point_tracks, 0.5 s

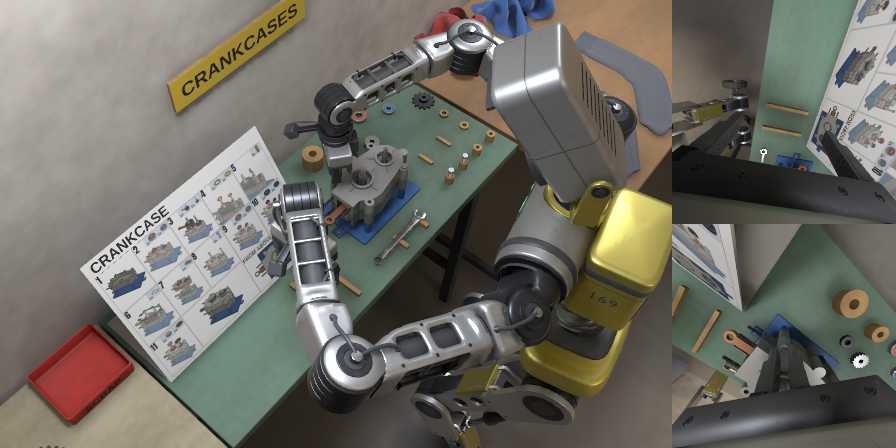R -2 -104 1463, 0 56 83, -20 -81 55, 12. L -53 83 1259, 0 56 83, -75 -54 37, 110. Base. Camera 1282, 0 -56 -83
0: (334.0, 135.0, 1.364)
1: (335.7, 179.1, 1.454)
2: (332.7, 167.3, 1.472)
10: (302.5, 232.5, 1.159)
11: (279.0, 248.9, 1.283)
12: (332.6, 290.0, 1.235)
base: (0.000, 0.000, 0.000)

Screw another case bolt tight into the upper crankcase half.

0: (333.9, 134.9, 1.363)
1: (329.1, 176.2, 1.457)
2: (339.2, 169.8, 1.467)
